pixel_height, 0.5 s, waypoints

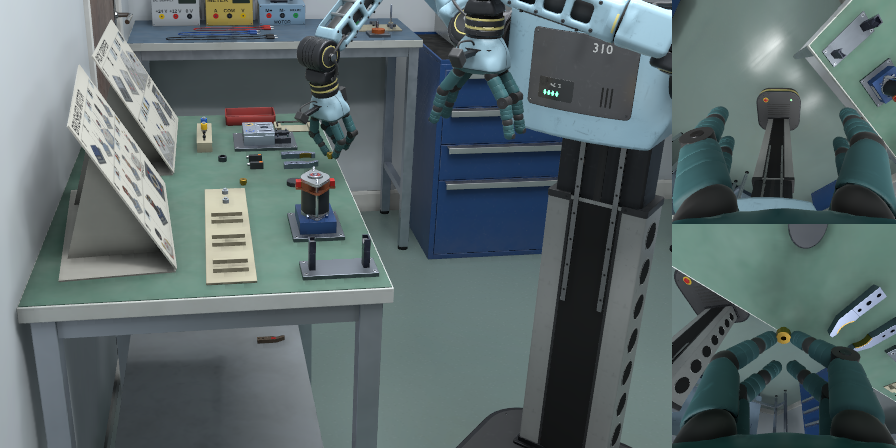R 10 591 1793, 18 97 19, -73 0 69, 12, tips 19 -14 131, 19 14 131, -19 10 130, -19 -10 130. L 228 384 1310, 0 100 0, -80 0 60, 112, tips 19 66 131, 19 -66 131, -19 -66 131, -19 66 131. Base. Camera 657, 1 40 92, 100 -2 0

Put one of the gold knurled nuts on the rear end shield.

R325137128499406501488t500503499i500495498m500500500r500500500 L476120273500500500500 B500500500
